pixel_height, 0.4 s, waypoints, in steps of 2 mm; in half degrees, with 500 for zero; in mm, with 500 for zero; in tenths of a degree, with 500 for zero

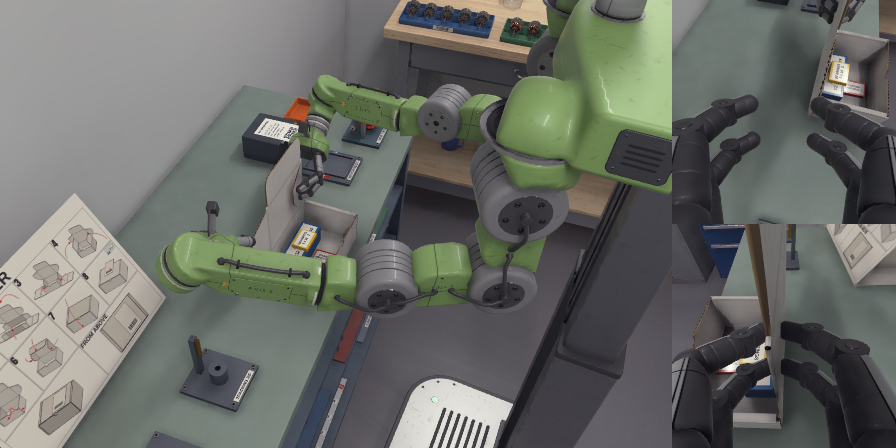R -76 926 1041, -29 47 -83, -94 0 33, 3, tips 18 -16 142, 18 3 143, -18 2 143, -18 -15 144. L -192 870 813, 8 65 75, 99 1 -11, 43, tips 18 30 146, 18 -30 147, -18 -30 146, -18 30 146. Base. Camera 1921, 2 70 71, 100 -2 0

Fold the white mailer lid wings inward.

R293190497500500500497t500518491i500468476m500468475r500538477 L217263502525481499499t500500500i500500500m500500500r500500500 B500500500
